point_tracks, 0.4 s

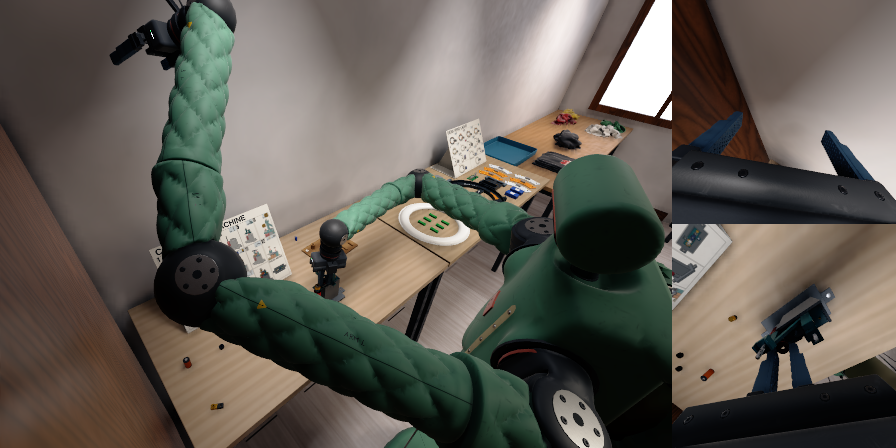R -40 194 1094, -16 80 58, 93 -8 37, 16. L -416 -352 691, -88 18 44, 36 -33 87, 110. Base. Camera 950, 6 -80 -60
0: (328.5, 253.7, 1.024)
1: (318.3, 280.5, 1.088)
2: (328.2, 278.9, 1.101)
10: (179.7, 35.7, 0.639)
11: (167.4, 63.3, 0.748)
12: (113.7, 56.6, 0.635)
base: (0.000, 0.000, 0.000)

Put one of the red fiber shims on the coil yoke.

0: (328.1, 253.3, 1.028)
1: (318.3, 280.0, 1.091)
2: (327.6, 278.6, 1.104)
10: (179.6, 35.7, 0.639)
11: (167.4, 63.3, 0.748)
12: (113.7, 56.6, 0.635)
